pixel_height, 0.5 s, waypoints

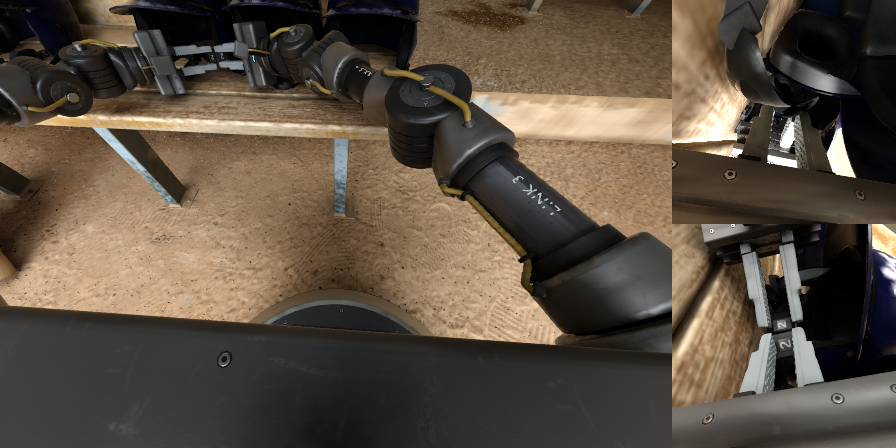R -257 273 613, -91 19 38, -7 -95 29, 18. L -291 273 605, 81 14 57, -5 -95 31, 22. Head 4 59. Camera 323, 0 86 52, 100 0 0

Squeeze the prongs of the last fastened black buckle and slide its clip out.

R225056048500501501495 L209057048501499500478
